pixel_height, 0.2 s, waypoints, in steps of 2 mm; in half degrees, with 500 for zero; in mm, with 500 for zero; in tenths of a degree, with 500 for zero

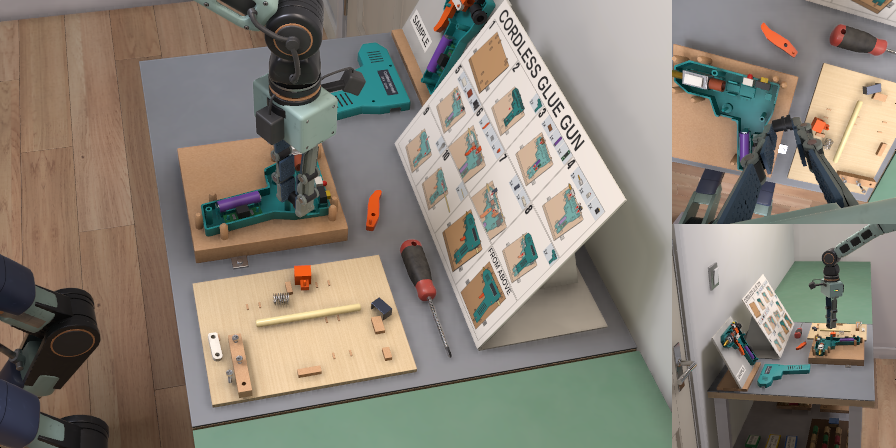R -30 954 935, 0 100 0, 67 0 -74, 26. Base. Camera 1880, 2 73 68, 100 -3 0

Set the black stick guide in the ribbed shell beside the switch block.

R302185460500542500494 B500500500
